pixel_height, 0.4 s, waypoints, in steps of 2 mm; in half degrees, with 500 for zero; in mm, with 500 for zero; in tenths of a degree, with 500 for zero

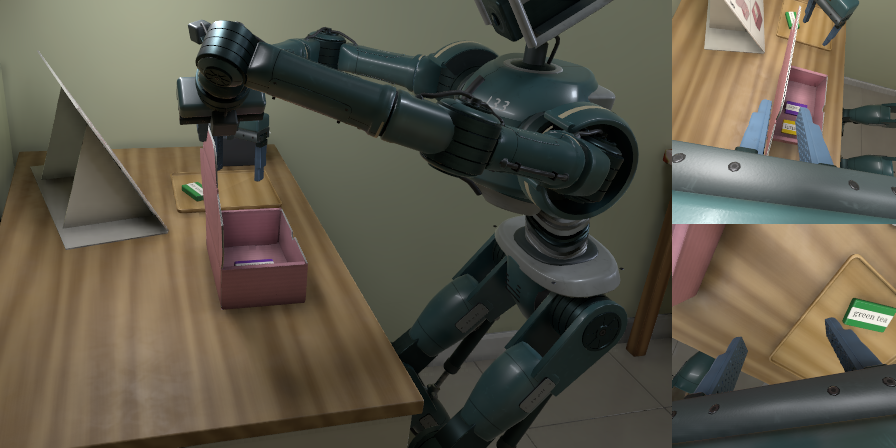R -155 557 1364, 0 100 0, -90 0 44, 85. L -148 356 1011, -16 71 69, 96 -4 27, 28. Base. Camera 1464, 3 44 90, 100 -7 0

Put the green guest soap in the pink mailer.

R196161440500551500500 L215130554 B500500500
